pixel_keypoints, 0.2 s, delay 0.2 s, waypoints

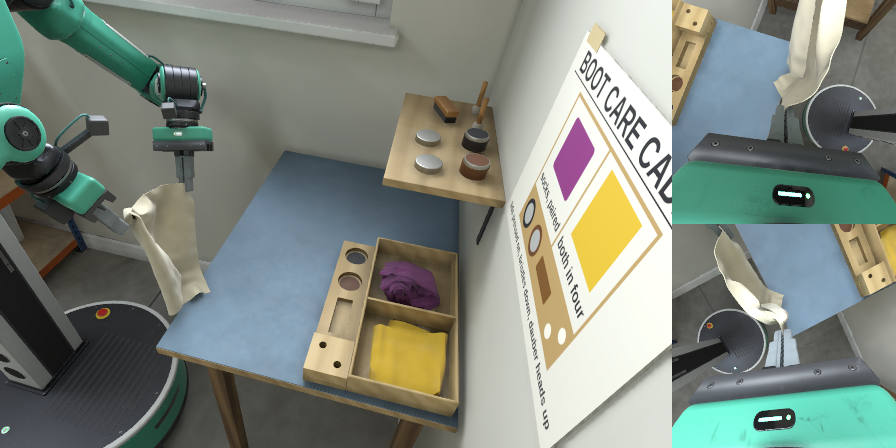R -355 2 641, 22 52 83, 86 30 -42, 2. L -319 -82 842, 1 99 13, -100 0 7, 2. Base. Camera 731, 7 -74 -66

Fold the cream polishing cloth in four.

R233449536280518523287521529 L346352486349437510356437510 B500500500
